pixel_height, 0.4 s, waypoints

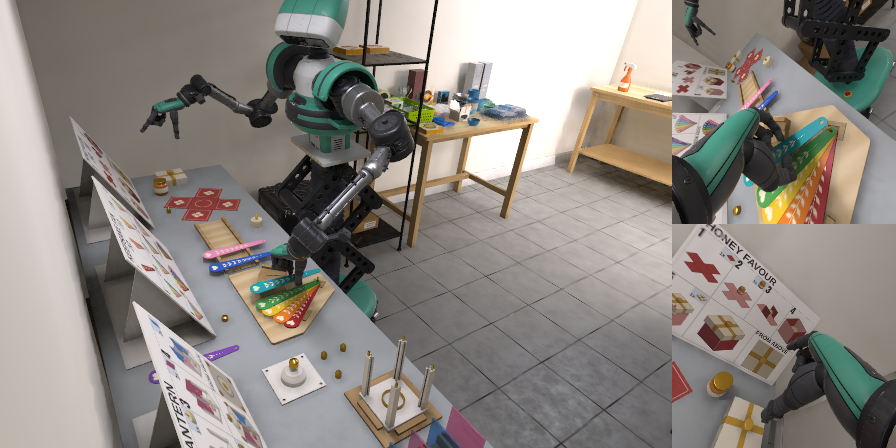R -594 539 1553, -28 95 -12, -84 -30 -45, 72, tips 15 -12 123, 15 106 124, 6 44 75, -10 40 67, -21 39 59. L -74 703 946, -6 100 -1, 45 2 -89, 12, tips 17 -27 107, 18 -64 108, 6 -45 63, -10 -43 56, -22 -41 51. Base. Camera 747, 3 49 87, 100 -6 0

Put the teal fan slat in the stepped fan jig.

R159132208500500500499t500500500i500500500m500499500r500500500l500500500 L292281039496499501488t500490495i502512494m500500500r500500500l501501501
